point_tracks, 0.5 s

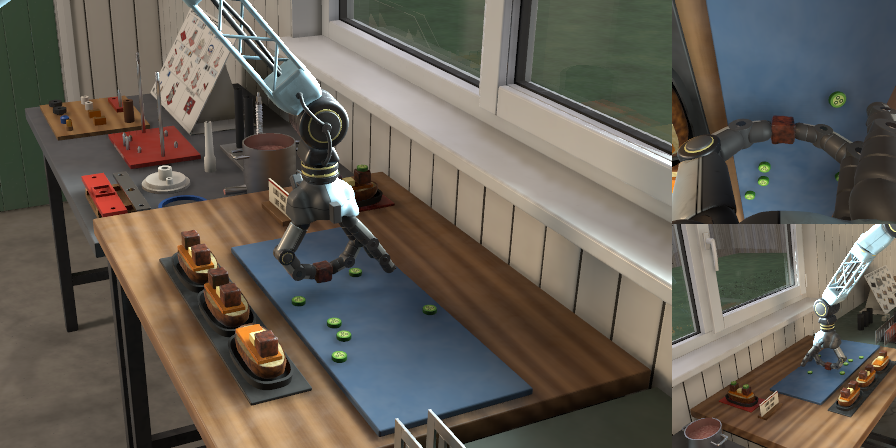R -22 84 1633, 2 91 42, 91 -20 38, 23, tips 0 -26 157, 30 112 167, 0 20 160, -30 111 168. Base. Camera 800, 0 -91 -42
0: (320.1, 207.9, 1.582)
1: (310.6, 274.9, 1.625)
2: (333.5, 269.4, 1.641)
3: (0.000, -0.026, 0.157)
4: (0.030, 0.112, 0.167)
5: (0.000, 0.020, 0.160)
6: (-0.030, 0.111, 0.168)
base: (0.000, 0.000, 0.000)

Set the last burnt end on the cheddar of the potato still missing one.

0: (276.9, 224.1, 1.465)
1: (271.5, 294.7, 1.510)
2: (287.9, 291.0, 1.520)
3: (0.000, -0.023, 0.157)
4: (0.030, 0.105, 0.172)
5: (0.000, 0.016, 0.158)
6: (-0.030, 0.105, 0.171)
